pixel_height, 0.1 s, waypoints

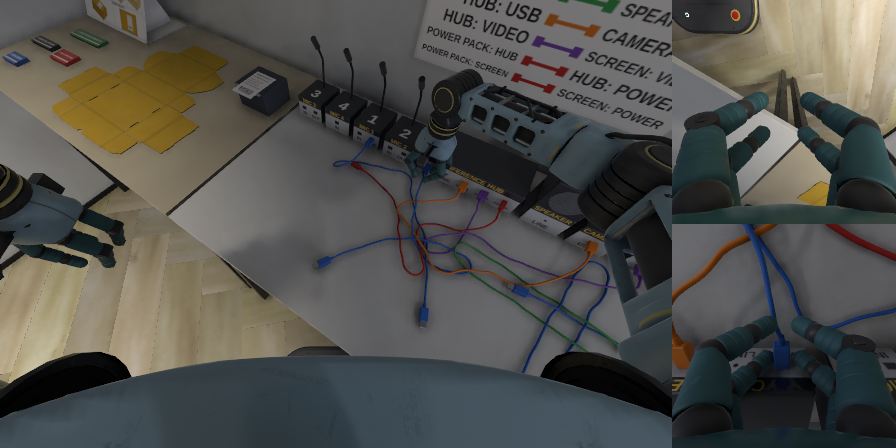R 228 528 459, 2 100 2, -83 0 56, 11, tips 19 -13 129, 19 14 130, -19 17 130, -19 -18 131. L -367 377 169, 0 100 0, -100 0 0, 27, tips 18 22 131, 19 -21 131, -19 -21 131, -19 21 131. Base. Head 0 60. Camera 567, 0 87 50, 100 0 0

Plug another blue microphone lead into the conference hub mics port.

R424169044499500500522t499485502i500508501m500506501r500492500 L097249190t500500500i500500500m500500500r500500500 B500500501 E500499
